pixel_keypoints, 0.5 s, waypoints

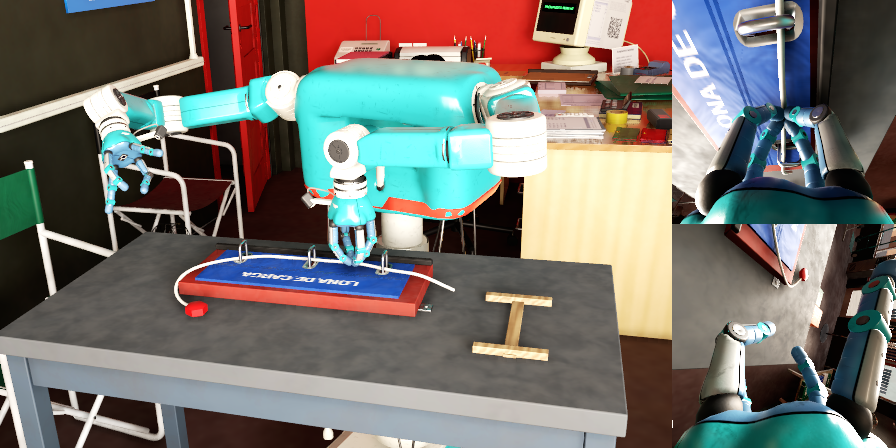R -400 -74 1469, 39 82 -42, -63 -10 -77, 30, tips 0 -22 123, 95 0 110, 0 22 123, -91 0 113. L 32 64 1369, 5 94 35, -34 -31 89, 5, tips 0 9 121, 8 0 121, 0 -9 121, -9 0 121. Base. Camera 578, -4 -94 -34

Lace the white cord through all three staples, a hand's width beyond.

R282373500310445502287440499t500500500i502500498m500500500r496500496 L538417479520498497538522467t500528502i530500502m500472502r472500502 B500500500
